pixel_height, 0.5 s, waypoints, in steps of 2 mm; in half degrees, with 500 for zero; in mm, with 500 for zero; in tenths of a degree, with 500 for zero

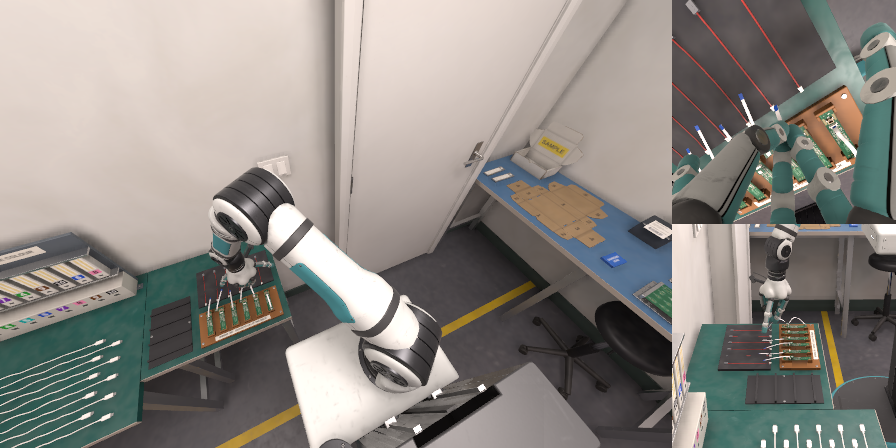R -335 854 406, 0 100 7, 41 7 -91, 0, tips 0 -5 148, 97 -32 141, 6 4 150, -6 5 150, -98 -32 141. Base. Camera 1731, 0 77 63, 100 0 0

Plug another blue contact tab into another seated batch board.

R249282441455500472501t500507495i500500500m493493496r507493495l500500500
